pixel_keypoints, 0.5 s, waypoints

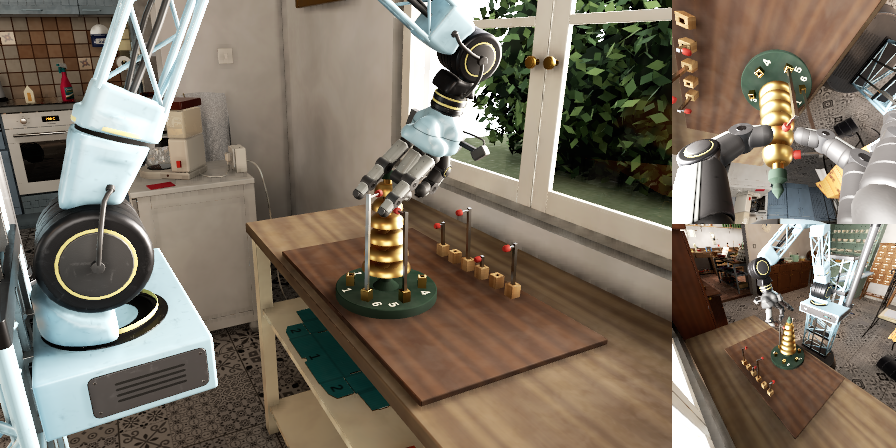R 145 -53 988, -26 83 49, -69 19 -70, 24, tips 0 -25 157, 30 125 157, 0 23 160, -30 125 157. Base. Camera 529, -2 -94 -33

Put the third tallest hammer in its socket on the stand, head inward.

R621374611598453588601461574t500500500i500500500m500501500r500500500 B500500500
